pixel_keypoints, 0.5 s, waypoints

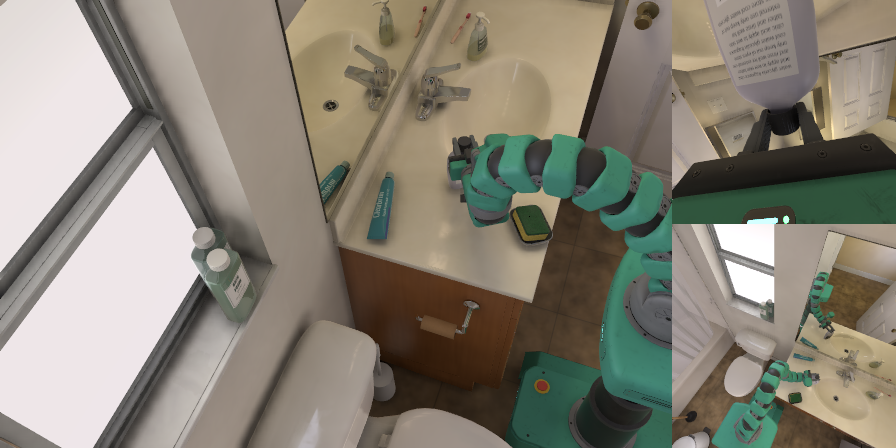R 343 -221 1655, -7 -74 67, -99 14 6, 35. Camera 1759, -12 -57 -81

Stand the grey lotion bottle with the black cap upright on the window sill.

R636402474636355475617359475
